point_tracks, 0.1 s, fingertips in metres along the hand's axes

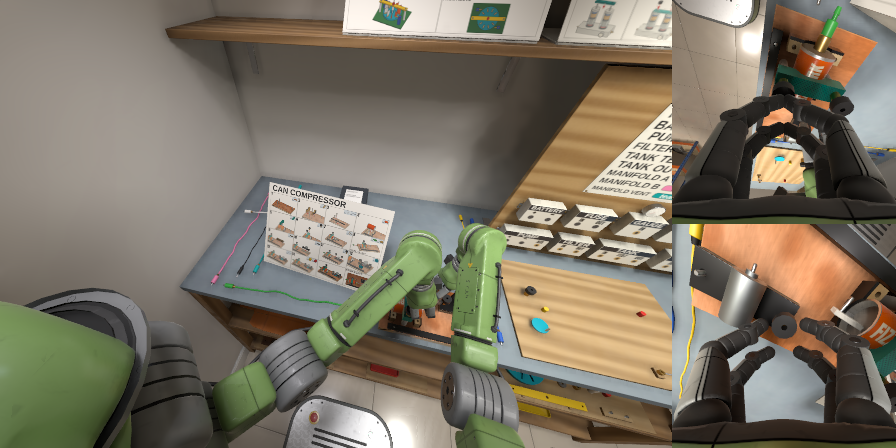R 333 213 720, 0 68 74, -96 22 -20, 34, tips 19 -24 147, 18 25 147, -18 19 145, -18 -19 146. L 222 219 622, 26 64 72, 0 -75 67, 0, tips 18 4 145, 18 -5 145, -18 -5 145, -18 5 145. Base. Camera 749, 0 -67 -74
0: (458.1, 271.7, 0.632)
1: (450.4, 289.6, 0.726)
2: (435.4, 294.4, 0.715)
3 thumb: (0.019, -0.024, 0.147)
4 index: (0.018, 0.025, 0.147)
5 middle: (-0.018, 0.019, 0.145)
6 ring: (-0.018, -0.019, 0.146)
10: (418.1, 284.9, 0.535)
11: (417.3, 301.6, 0.628)
12: (419.1, 308.9, 0.615)
13 thumb: (0.018, 0.004, 0.145)
14 index: (0.018, -0.005, 0.145)
15 middle: (-0.018, -0.005, 0.145)
16 ring: (-0.018, 0.005, 0.145)
base: (0.000, 0.000, 0.000)

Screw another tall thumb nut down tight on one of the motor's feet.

0: (455.9, 273.2, 0.630)
1: (445.2, 287.7, 0.731)
2: (436.8, 299.2, 0.705)
5 middle: (-0.018, 0.023, 0.146)
6 ring: (-0.018, -0.024, 0.146)
10: (416.2, 287.0, 0.544)
11: (415.8, 303.5, 0.637)
12: (417.5, 310.8, 0.623)
13 thumb: (0.019, -0.012, 0.137)
14 index: (0.018, 0.021, 0.131)
15 middle: (-0.018, 0.019, 0.132)
16 ring: (-0.018, -0.019, 0.132)
